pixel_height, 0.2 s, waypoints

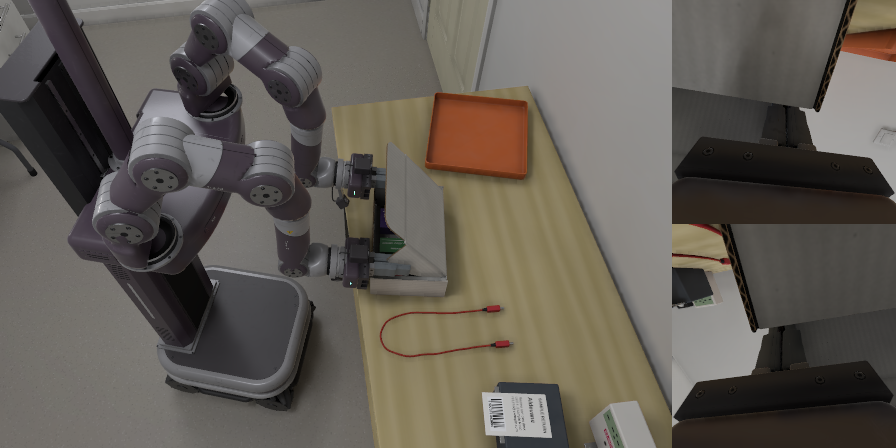R 90 1003 574, 99 11 -5, 5 1 100, 6. L 103 1004 800, 99 11 -8, 8 -1 100, 7. Base. Camera 1115, -4 83 56, 100 5 0

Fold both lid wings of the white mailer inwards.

R404265112500500501498 L381174121500500501513 B500500500
